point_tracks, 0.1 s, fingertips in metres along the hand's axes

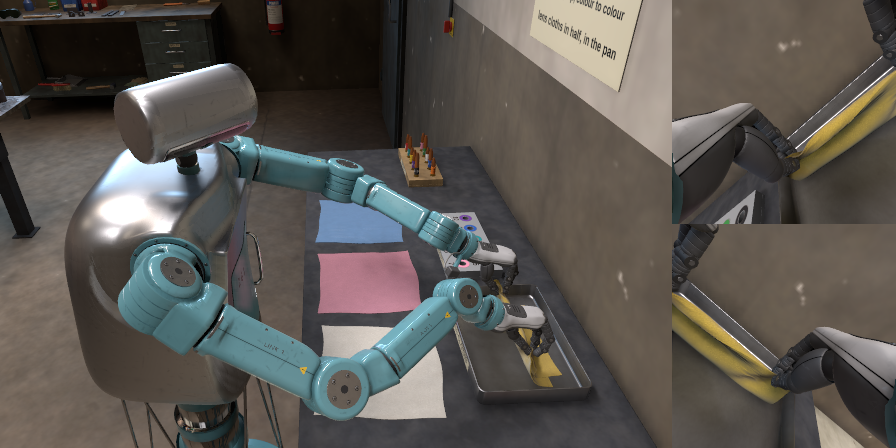R 385 245 1047, 36 79 50, 93 -32 -17, 0, tips 15 41 125, 22 53 126, 4 54 124. L 388 145 1211, 35 79 50, -94 31 16, 0, tips 15 -29 124, 21 -43 123, 4 -43 123. Base. Camera 846, -3 -85 -52
0: (518.8, 303.4, 0.988)
1: (525.0, 348.3, 1.049)
2: (535.1, 345.5, 1.046)
3 thumb: (0.015, 0.041, 0.125)
4 index: (0.022, 0.053, 0.126)
5 middle: (0.004, 0.054, 0.124)
10: (494.3, 245.8, 1.151)
11: (500.5, 287.7, 1.212)
12: (509.2, 285.1, 1.209)
13 thumb: (0.015, -0.029, 0.124)
14 index: (0.021, -0.043, 0.123)
15 middle: (0.004, -0.043, 0.123)
base: (0.000, 0.000, 0.000)

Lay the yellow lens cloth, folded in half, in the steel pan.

0: (515.2, 308.6, 0.994)
1: (518.1, 353.7, 1.056)
2: (528.2, 351.3, 1.053)
3 thumb: (0.016, 0.053, 0.121)
4 index: (0.021, 0.043, 0.122)
5 middle: (0.004, 0.053, 0.124)
10: (490.6, 250.6, 1.157)
11: (494.2, 292.6, 1.219)
12: (503.0, 290.4, 1.216)
13 thumb: (0.016, -0.037, 0.122)
14 index: (0.020, -0.040, 0.121)
